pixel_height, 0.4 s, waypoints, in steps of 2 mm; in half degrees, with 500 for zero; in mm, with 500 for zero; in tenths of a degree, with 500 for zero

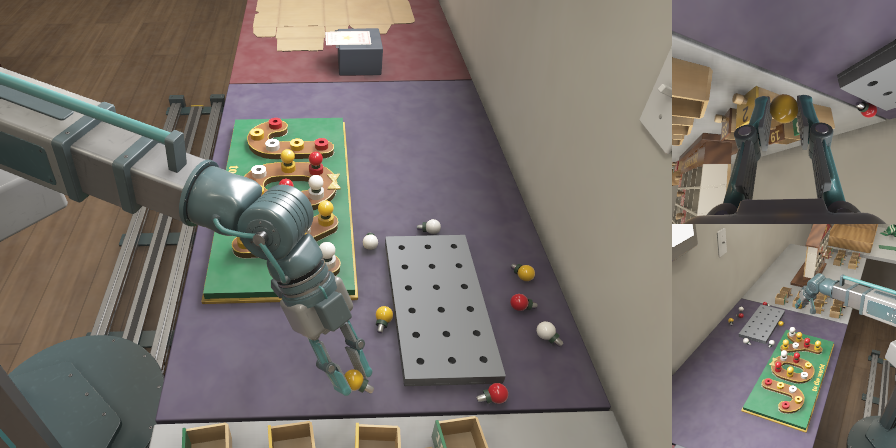R 18 633 388, 39 85 -36, 74 -5 67, 24. Base. Camera 1457, 0 69 73, 100 0 0

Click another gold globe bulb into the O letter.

R312279434549529518476 B500500500
